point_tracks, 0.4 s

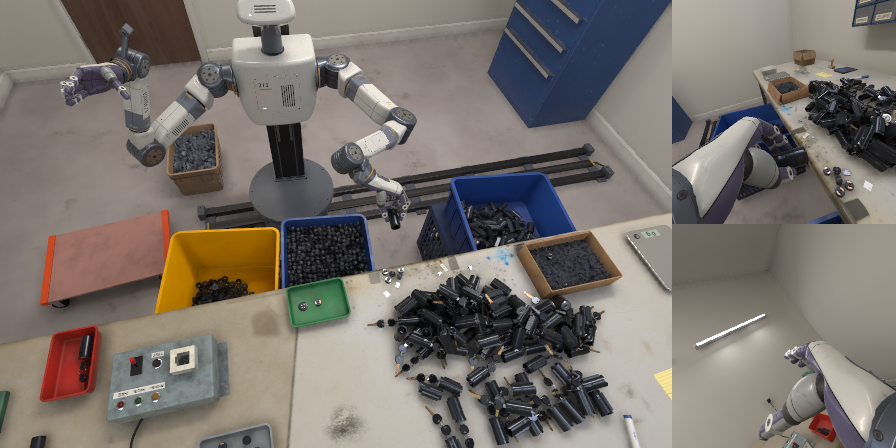R -572 -314 885, 45 74 -49, -82 12 -57, 96, tips 15 -12 123, 21 106 124, 4 106 125, -13 107 122, -28 104 102. L 168 -22 1089, 17 88 45, -98 18 3, 22, tips 13 -31 126, 23 -67 125, 4 -68 124, -10 -36 101, -21 -38 54. Base. Camera 1808, 2 -55 -83
0: (91.0, 66.2, 0.944)
1: (124.6, 94.6, 0.918)
2: (67.6, 90.6, 0.852)
3: (0.015, -0.012, 0.123)
4: (0.021, 0.106, 0.124)
5: (0.004, 0.106, 0.125)
6: (-0.013, 0.107, 0.122)
7: (-0.028, 0.104, 0.102)
10: (387.5, 177.8, 1.035)
11: (384.9, 216.8, 1.089)
12: (398.8, 214.3, 1.088)
13: (0.013, -0.031, 0.126)
14: (0.023, -0.067, 0.125)
15: (0.004, -0.068, 0.124)
16: (-0.010, -0.036, 0.101)
17: (-0.021, -0.038, 0.054)
base: (0.000, 0.000, 0.000)

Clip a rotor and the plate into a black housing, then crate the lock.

0: (91.2, 66.0, 0.945)
1: (124.8, 94.4, 0.918)
2: (67.8, 90.5, 0.852)
10: (387.6, 177.7, 1.035)
11: (387.5, 216.3, 1.089)
12: (396.5, 214.7, 1.088)
13: (0.016, -0.065, 0.113)
14: (0.022, -0.052, 0.121)
15: (0.004, -0.053, 0.118)
17: (-0.021, -0.037, 0.054)
base: (-0.001, 0.015, 0.235)
